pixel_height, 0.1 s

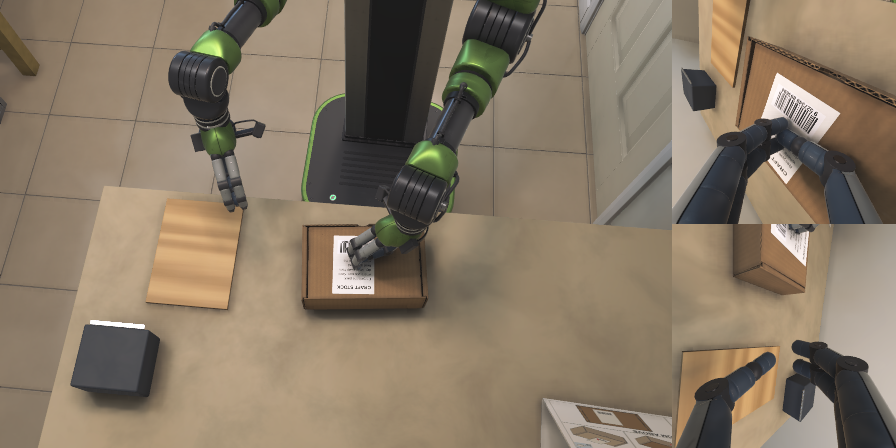R -200 1050 469, 21 59 -78, 15 -81 -57, 17, tips 0 -18 145, 12 17 147, -12 16 146. L 23 1107 376, -61 76 -21, 73 65 24, 0, tips 0 1 142, 12 -4 147, -12 -4 147. Base. Camera 1193, -2 93 37, 100 2 0

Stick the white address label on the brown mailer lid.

R234200143499500501501t500500500i500500500m500500500 L356278083500500500500t500502501i500504498m500506498 B500500500
